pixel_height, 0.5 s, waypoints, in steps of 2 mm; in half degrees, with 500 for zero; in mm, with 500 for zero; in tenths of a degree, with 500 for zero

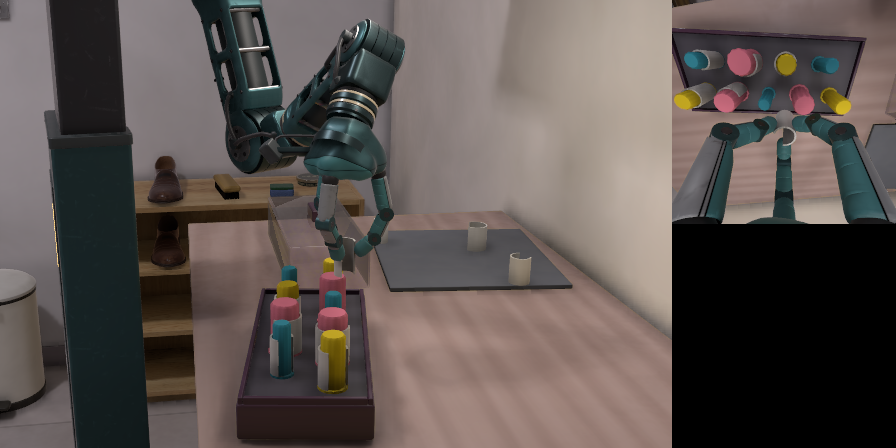R 14 336 1022, 0 100 1, 46 -1 89, 22, tips 0 -18 152, 17 10 152, -17 10 152. Base. Camera 1279, 0 29 96, 100 -1 0

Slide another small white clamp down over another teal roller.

R333256469499506500485t500507496i492495496m508494496 B500500500
